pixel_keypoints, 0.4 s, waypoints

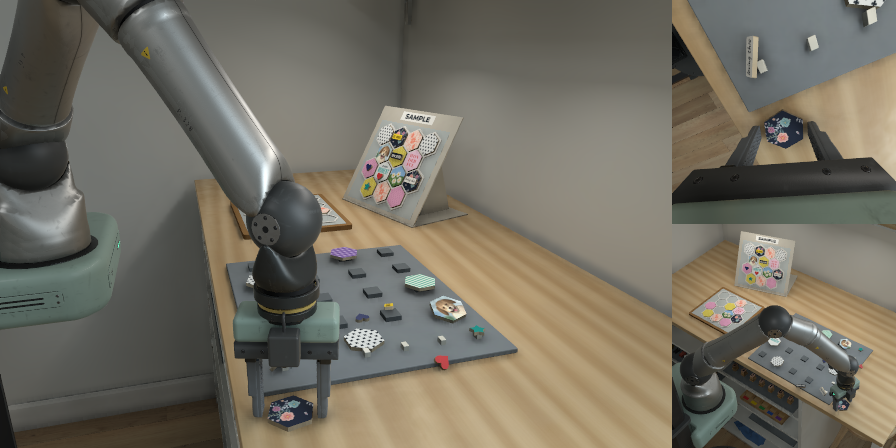R -52 207 622, 0 95 32, 100 1 -2, 62. Camera 1230, 0 -95 -32

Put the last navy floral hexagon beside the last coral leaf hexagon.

R451625498423763499484765499
